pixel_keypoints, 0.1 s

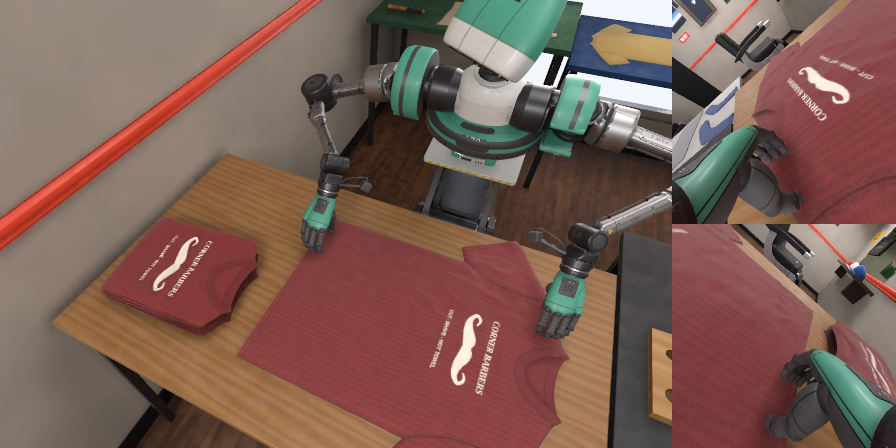R -31 46 1204, 3 67 74, -45 67 -59, 57, tips 15 11 124, 21 83 125, 4 83 125, -12 83 122, -27 85 109. L 502 226 1019, 3 67 74, 44 -68 59, 57, tips 15 -11 125, 21 -82 125, 4 -83 125, -12 -83 122, -27 -85 109. Base. Camera 1746, -3 -67 -74

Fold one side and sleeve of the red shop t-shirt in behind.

R486480501495508503481538499t500500499i500500500m500500500r500500500 L723598501707618503703659499t500500500i500499499m500500500r500500500 B500500500
